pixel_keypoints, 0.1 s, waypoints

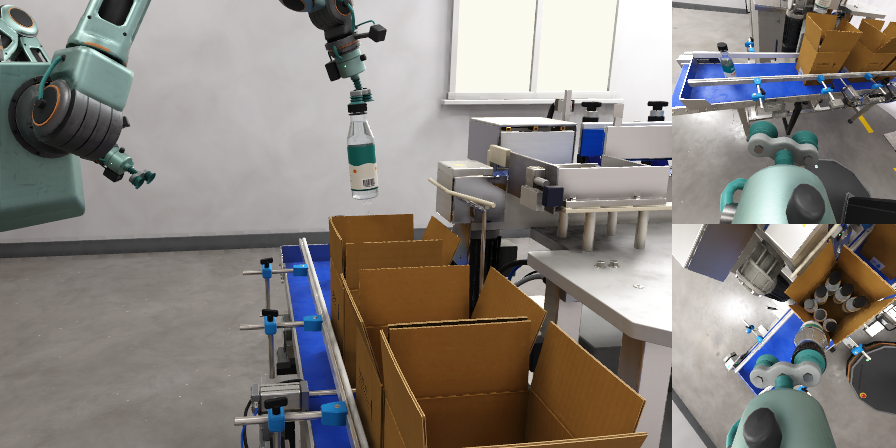R 56 -243 1183, 35 87 34, -37 46 -81, 0. L -453 -103 1404, 82 58 -3, -25 31 -92, 40. Camera 578, 0 -97 -25

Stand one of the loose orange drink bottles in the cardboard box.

R506230488530315489526321489 L270391500
